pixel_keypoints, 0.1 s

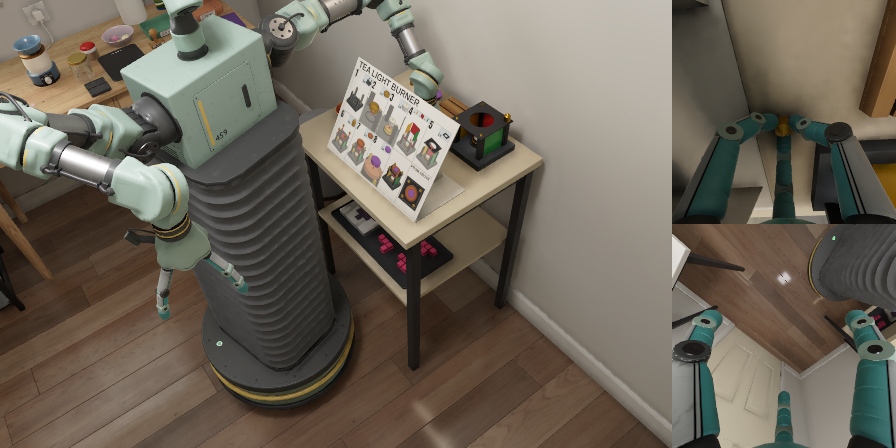R -248 106 1066, 10 65 75, 65 -61 45, 142, tips 0 -82 147, 71 41 147, -71 41 147. L 276 -252 1805, 10 65 75, 48 -69 54, 15, tips 0 15 147, 14 -8 147, -13 -8 147. Base. Camera 1235, -10 -65 -75

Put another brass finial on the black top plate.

R344523500329630500396543500 L588330500589373498586380502t500488493i484510491m517510489 B500500500
